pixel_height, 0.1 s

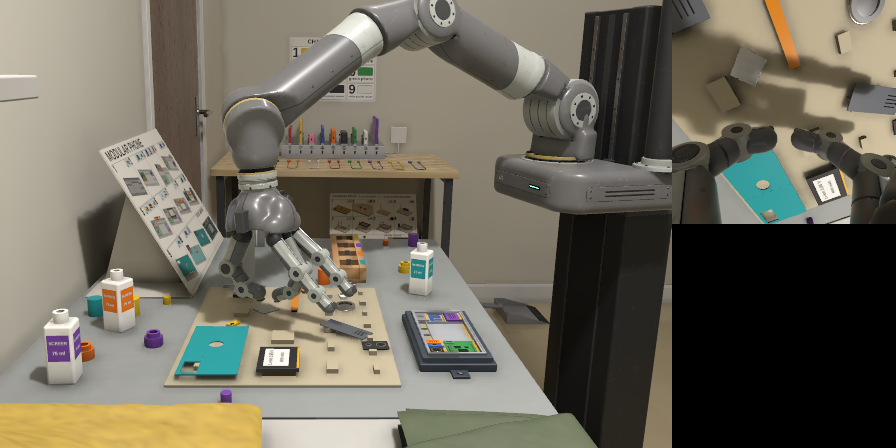R -100 356 1012, 9 100 -3, 91 -9 -39, 13, tips 0 -19 158, 30 125 157, 0 17 160, -30 117 163. Camera 407, 0 23 97, 100 -2 0

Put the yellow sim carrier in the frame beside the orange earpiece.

R242301045499509500501t500500500i500499501m500500500r500507493
